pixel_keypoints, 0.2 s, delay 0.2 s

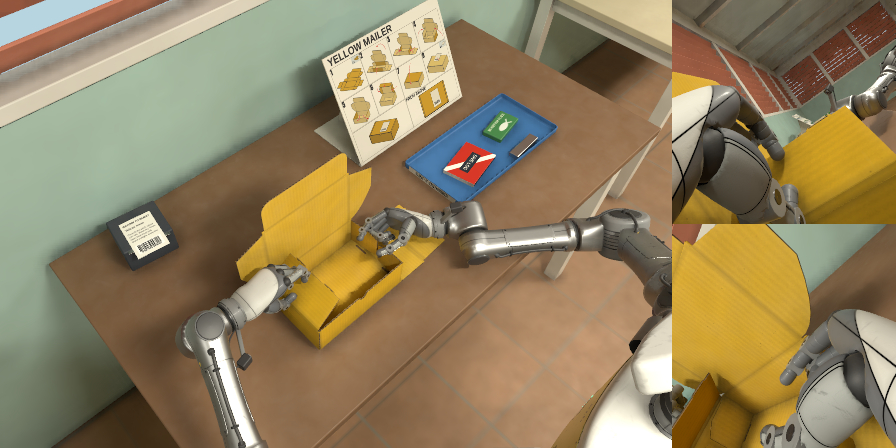R 80 44 1280, -72 60 -34, -68 -55 48, 26, tips 14 21 133, 16 81 135, 6 47 80, -11 43 72. L -75 132 1171, 53 3 85, -51 81 28, 14, tips 17 -31 120, 17 -75 124, 7 -47 81, -11 -43 71. Base. Camera 1901, 0 -61 -79

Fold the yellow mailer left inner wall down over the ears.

R571485505543541503526521507t499494501i497503501m501500501r500500499 L431606521453627521465605526t498508503i500500500m500499501r500500500 B500500500
